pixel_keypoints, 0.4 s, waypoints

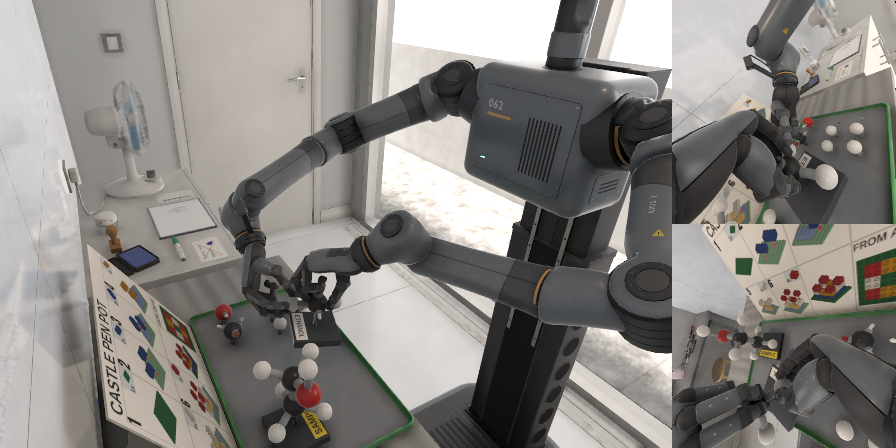R -95 144 854, 86 45 -25, -50 84 -22, 13, tips 13 35 122, 25 61 124, 6 68 125, -14 43 57. L -40 138 838, -30 84 44, 92 38 -9, 30, tips 14 -13 124, 25 -59 123, 6 -61 122, -14 -42 56. Base. Camera 1481, 2 -88 -47

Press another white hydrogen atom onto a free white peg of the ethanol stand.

R398569504450603503446616506t510542474i498476489m500470486r500500500 L499527496487609497471599495t509439472i498519491m500519490r500500500 B500500500
